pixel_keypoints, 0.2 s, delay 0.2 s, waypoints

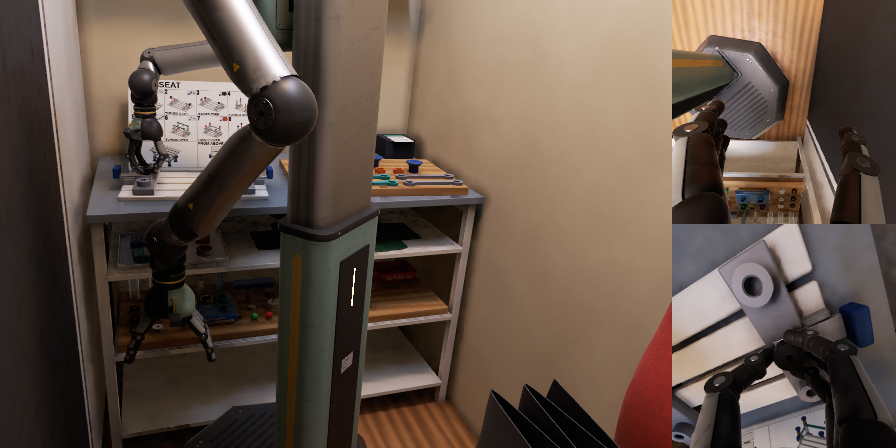R -530 -158 1573, -6 93 36, -98 -12 13, 31, tips 0 -19 144, 23 8 143, 0 30 148, -23 12 144. L -319 247 1076, -7 94 33, -95 3 -30, 126, tips 0 76 145, 23 -74 147, 0 -74 147, -23 -74 147. Base. Camera 1301, 6 -93 -35

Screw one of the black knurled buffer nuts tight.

R310353500324418499301414501t500487500i500525503m500510499r500521502 L334606500296694500374683500 B500500500
